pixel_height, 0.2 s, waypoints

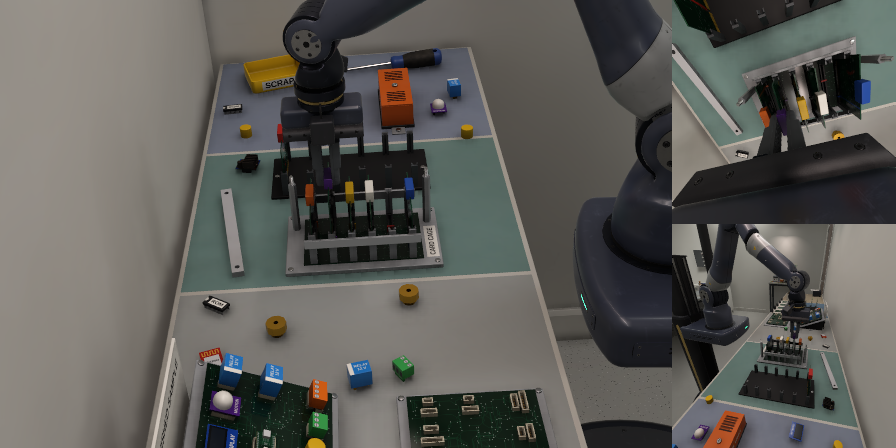R -64 740 1142, 0 100 0, 100 0 1, 11. Base. Camera 865, -4 59 81, 100 7 0

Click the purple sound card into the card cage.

R328187104500499500489 B500500500
